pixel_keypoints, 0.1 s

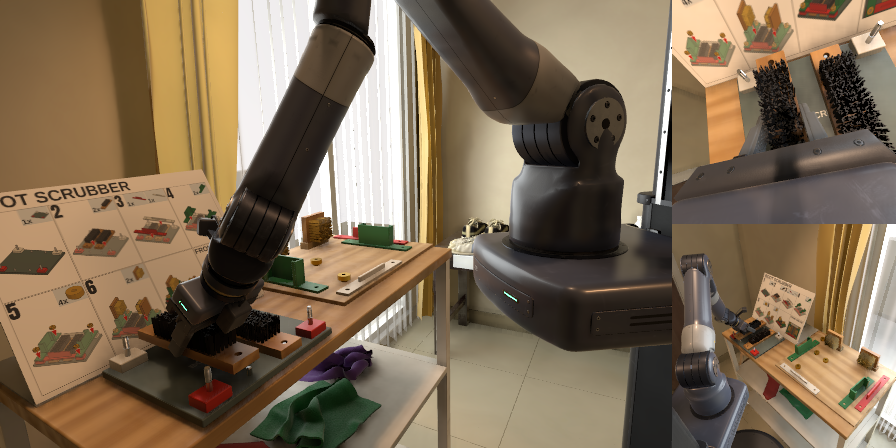R -198 159 584, -49 71 51, 55 -20 81, 45. Base. Camera 314, -6 -98 -20

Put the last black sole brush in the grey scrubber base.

R390584502343679509375654496 B500500500
